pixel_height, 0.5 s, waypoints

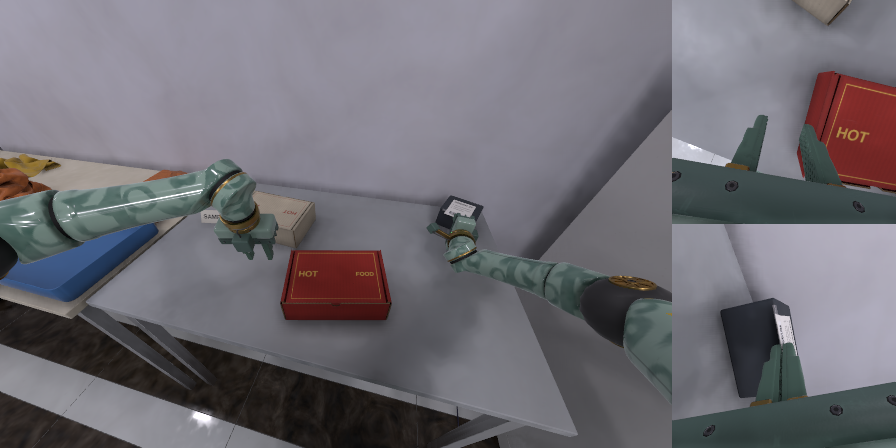R 404 467 583, 35 13 93, 5 -99 11, 0. L -181 400 363, 0 98 18, 100 0 0, 36. Base. Head 0 40. Camera 547, 0 65 76, 100 0 0

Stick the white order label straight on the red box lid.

R454220088498500500500 L259253147 B500500500
